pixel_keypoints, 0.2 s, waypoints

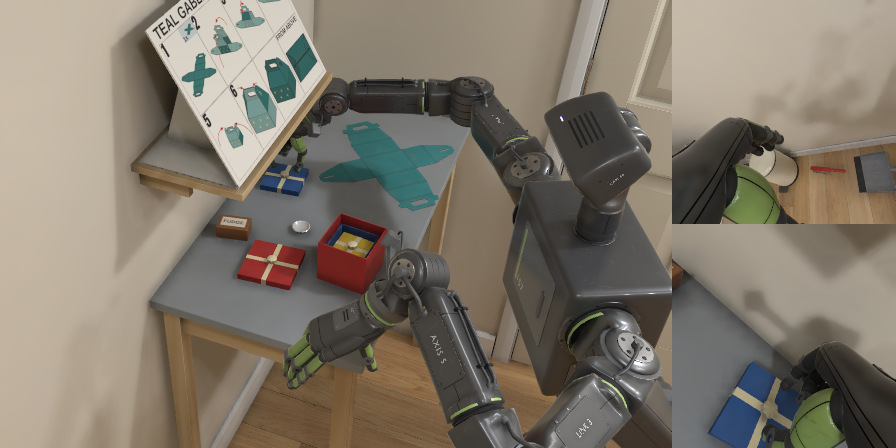R -118 -137 1984, -5 76 64, -97 -18 14, 25, tips 15 19 124, 15 74 125, 7 43 74, -10 40 66, -21 40 60. L -5 209 1253, -4 76 65, 99 -3 10, 96, tips 15 12 123, 21 -106 124, 4 -106 125, -13 -107 122, -28 -104 102. Base. Camera 2086, 5 -76 -65

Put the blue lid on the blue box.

R449353504456419505440414504t500504500i500496500m500500500r500500500l500500499 L499626500
